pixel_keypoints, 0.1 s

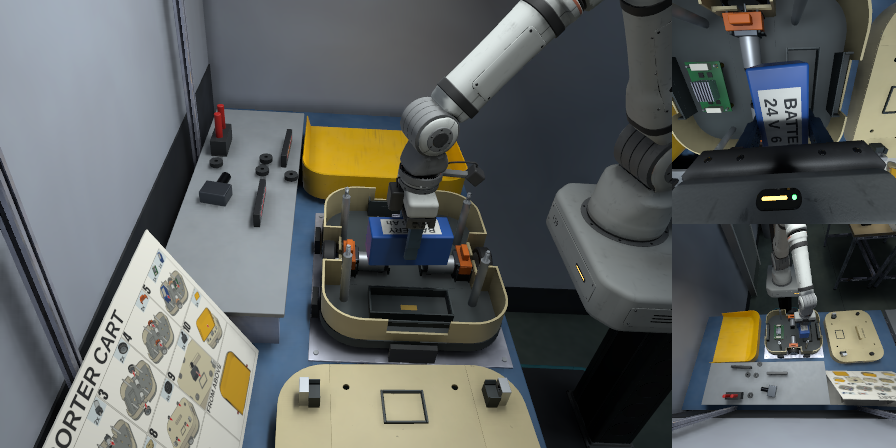R 125 28 948, -6 77 64, 6 64 -77, 56. Base. Camera 769, 6 -77 -63

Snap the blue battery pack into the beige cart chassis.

R587484499574546495578585502
